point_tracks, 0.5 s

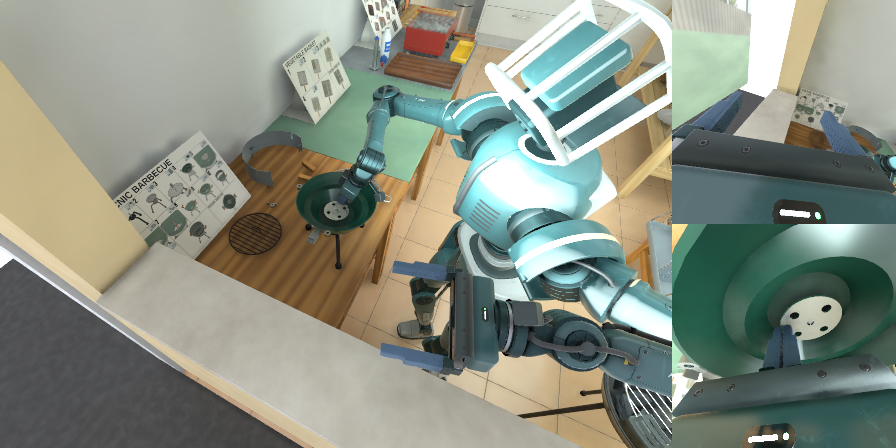R 20 -79 1040, -35 43 83, -43 71 -56, 1. L 81 111 436, -97 -14 20, 23 -77 60, 110. Base. Camera 941, 0 -62 -78
0: (356.5, 178.1, 0.941)
1: (342.7, 196.4, 1.046)
2: (339.9, 200.8, 1.034)
10: (489.9, 322.9, 0.412)
11: (400.5, 264.4, 0.475)
12: (388.6, 353.7, 0.397)
base: (0.000, 0.000, 0.000)

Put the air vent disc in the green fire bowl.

0: (356.3, 180.6, 0.949)
1: (342.5, 198.6, 1.054)
2: (339.9, 202.8, 1.043)
10: (490.0, 323.0, 0.412)
11: (400.6, 264.5, 0.475)
12: (388.7, 353.7, 0.398)
